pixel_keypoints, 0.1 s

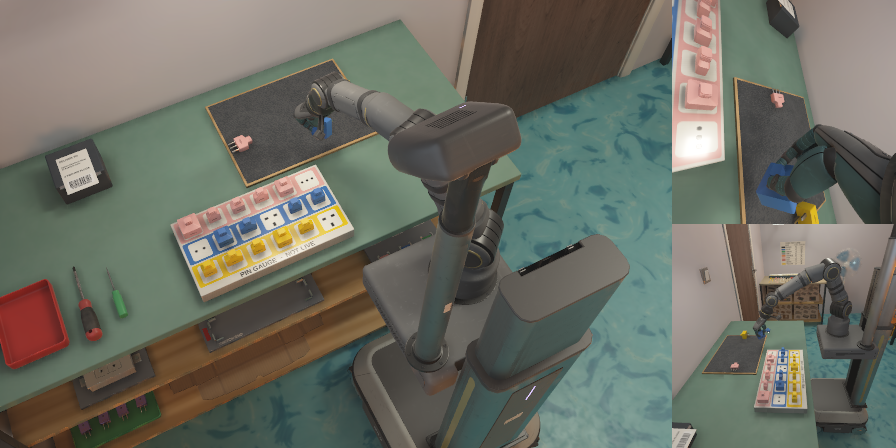R -48 -224 1649, 31 41 86, -83 -33 45, 4, tips 12 27 104, 13 51 105, 6 37 54. Base. Camera 1415, -3 -52 -85

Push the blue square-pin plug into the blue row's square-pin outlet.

R449320486467381476461381473t505531485i506472484m500500499 B500500500
